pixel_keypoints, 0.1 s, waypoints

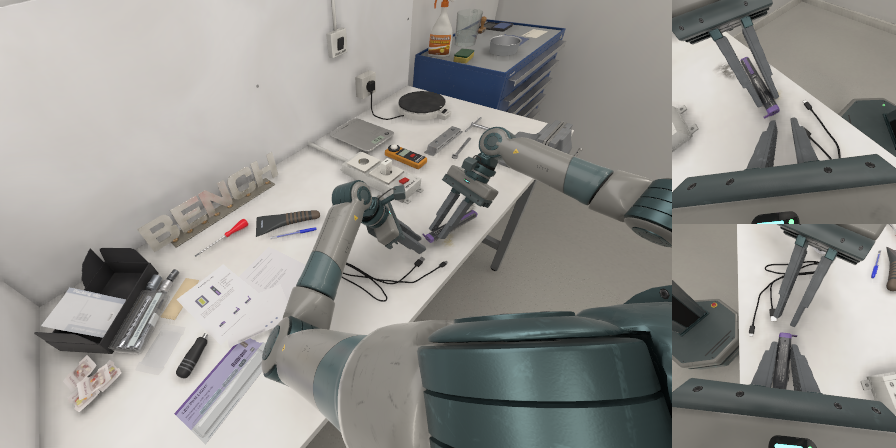R 280 18 887, -42 81 41, -50 -58 64, 24. L 217 52 866, 71 42 57, 15 70 -70, 26. Camera 1568, -9 -70 -71

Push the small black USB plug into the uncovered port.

R626455506605516509597505502 L559516474592544480583524480
